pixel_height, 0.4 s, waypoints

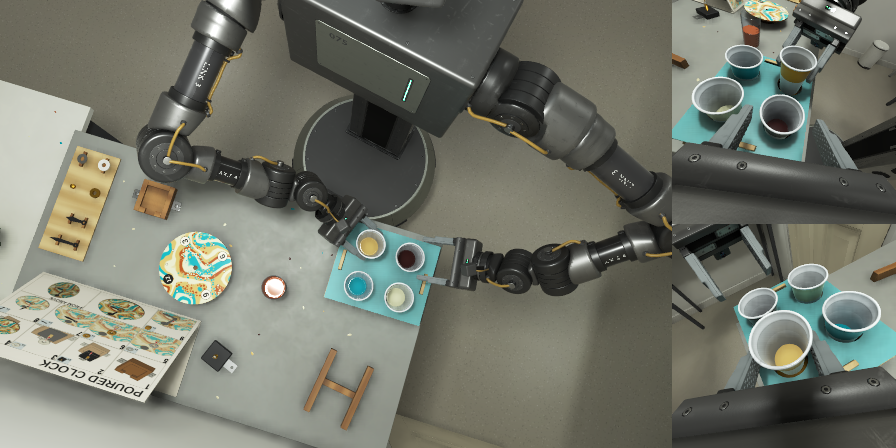R 92 1240 118, 67 55 -50, -60 0 -80, 58. L 223 1219 81, -83 54 16, 19 0 98, 78. Base. Camera 1344, 1 99 13, 100 -1 0

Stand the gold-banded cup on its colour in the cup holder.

R367244076499500500520 L425258126 B500500500
